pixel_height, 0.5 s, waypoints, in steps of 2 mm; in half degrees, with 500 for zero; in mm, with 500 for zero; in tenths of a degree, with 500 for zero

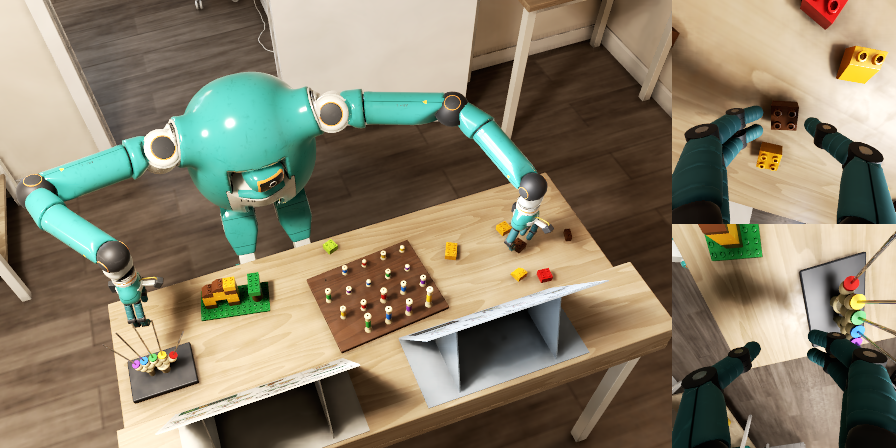R -582 1449 860, 0 100 -1, 12 -1 -99, 52, tips 0 -35 145, 12 34 146, -12 34 146. L 426 1568 1120, 1 100 0, -74 1 -68, 46, tips 0 32 145, 12 -31 146, -12 -31 146. Base. Camera 2362, -5 79 61, 100 6 0

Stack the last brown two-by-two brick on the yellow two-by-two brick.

R142308457500500500501t500499500i500500500m500500500 L517243389500500500476t500485497i500513499m500513499 B500500500
